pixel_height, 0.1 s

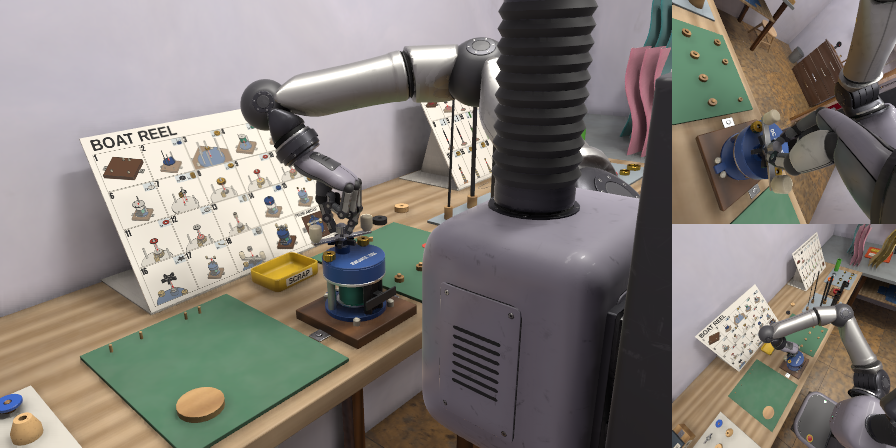R -8 293 778, 0 100 -1, 94 0 -35, 4, tips 13 27 104, 13 51 106, 6 38 52, -8 36 47. Base. Camera 429, -2 35 94, 100 5 0

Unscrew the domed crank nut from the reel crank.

R340225136500500500501t500499500i499502500m500500500r500500500 B500500500
